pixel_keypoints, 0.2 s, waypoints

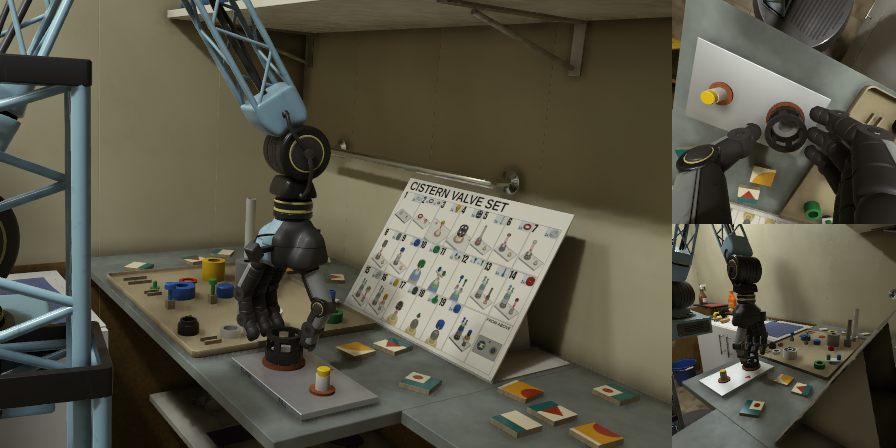R -77 163 1108, -7 98 18, -81 -16 56, 61, tips 0 -43 176, 30 42 178, 0 41 178, -30 42 178. Base. Camera 447, 6 -98 -19

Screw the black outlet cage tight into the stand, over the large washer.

R454542500468662503432645498t500504500i500494500m500497500r500494500 B500500500
